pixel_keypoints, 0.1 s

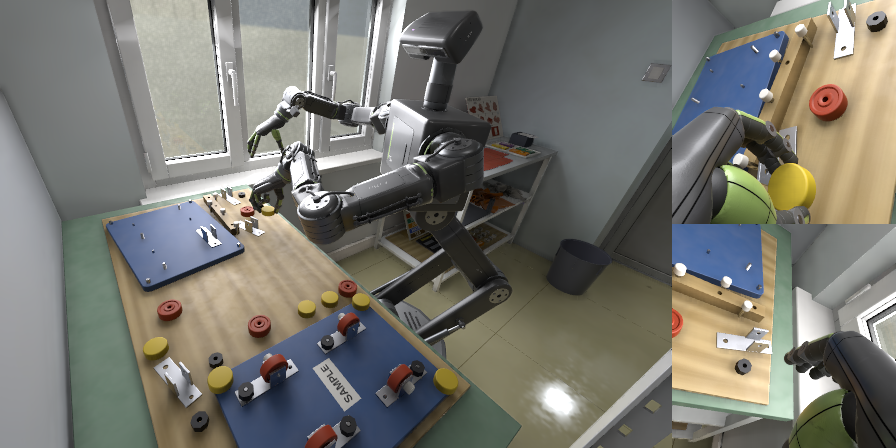R -257 -267 1146, -7 85 52, -95 10 -29, 96, tips 15 -12 123, 21 106 124, 4 106 125, -13 107 122, -28 104 102. L -218 -49 979, -9 85 52, 99 14 -7, 33, tips 15 -22 124, 25 -70 125, 6 -71 125, -10 -42 56, -22 -42 51. Base. Camera 565, 8 -85 -52

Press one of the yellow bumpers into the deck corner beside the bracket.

R430345500447393500416394500t500500500i500500500r500500500l500500500 L425414458432470460420467460t505457482i497522493m499522492r500498499l500500500 B500500500
